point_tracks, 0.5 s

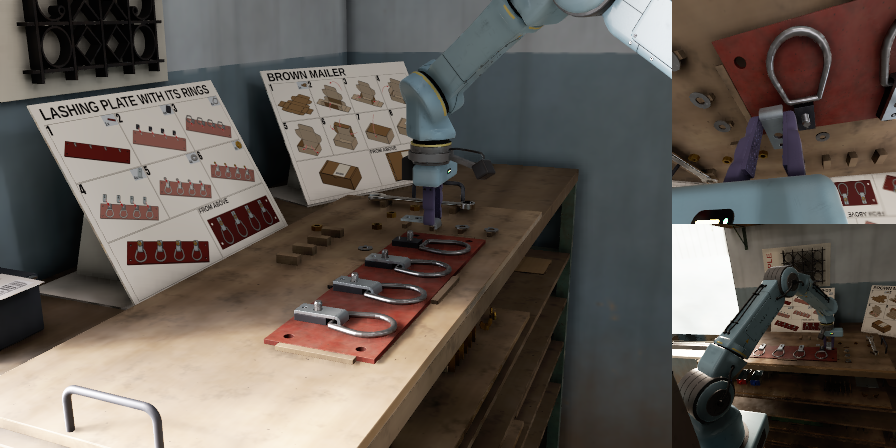R 150 -12 1189, 2 96 26, -42 25 -87, 24. Base. Camera 1187, -2 -96 -26
0: (430.0, 140.2, 1.158)
1: (433.5, 212.1, 1.208)
2: (424.9, 218.7, 1.170)
base: (0.000, 0.000, 0.000)

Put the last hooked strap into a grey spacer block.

0: (425.6, 142.7, 1.137)
1: (426.3, 217.5, 1.178)
2: (422.3, 220.6, 1.160)
